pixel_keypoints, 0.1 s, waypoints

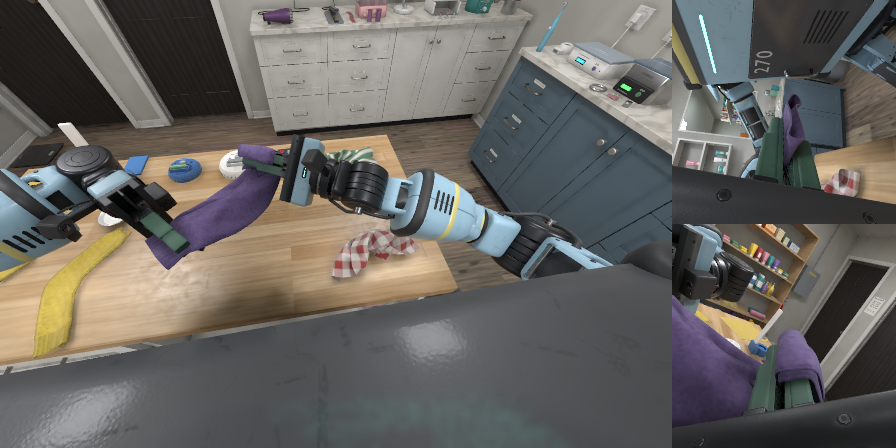R -151 -117 423, -96 -27 9, 25 -95 -17, 4. L -223 30 338, 81 54 -24, -8 51 86, 4. Base. Head -10 55. Camera 1381, 0 -57 -82

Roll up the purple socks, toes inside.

R479437532416418529418403522 L288448453340516426335502442 B500500500 E504499
